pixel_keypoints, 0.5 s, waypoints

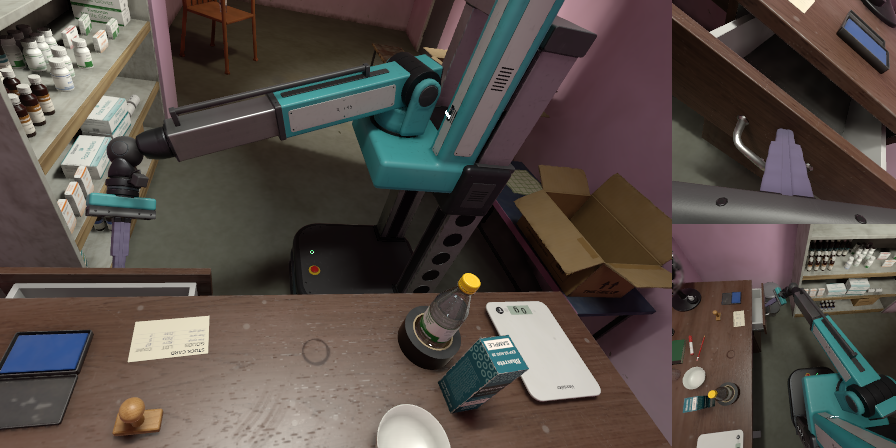R -484 103 775, -1 100 -8, -72 -6 -69, 0. Camera 796, 19 -71 -67

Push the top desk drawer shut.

R273531420274618416263619414
